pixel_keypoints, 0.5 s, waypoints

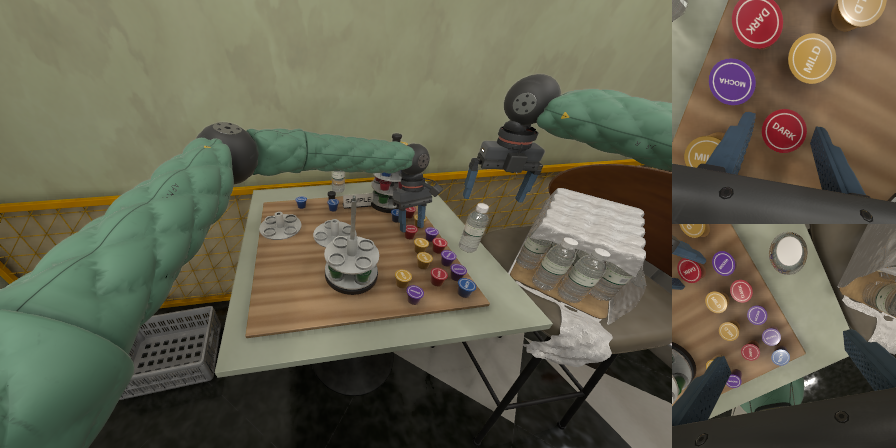R 376 -70 639, 0 81 59, 99 8 -11, 110. L 241 5 850, 9 92 39, -93 21 -29, 55. Base. Camera 565, 0 -81 -59

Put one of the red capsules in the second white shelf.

R675381500627452500684457500 L574453509563510509583502509 B500500500
